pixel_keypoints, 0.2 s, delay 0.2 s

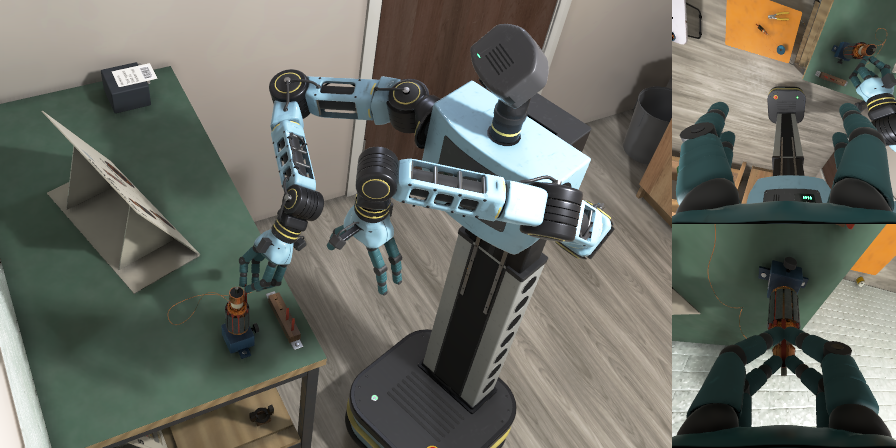R -182 132 1808, -51 80 32, 65 60 -47, 0, tips 19 -6 130, 19 7 130, -19 9 131, -19 -10 131. L 51 66 1492, -7 66 75, -68 -58 45, 112, tips 19 66 131, 19 -66 131, -19 -66 131, -19 66 131. Base. Camera 1631, 7 -66 -75

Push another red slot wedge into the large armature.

R443526502t500502499i500496498m500495498r500505497 L534487500 B500500500
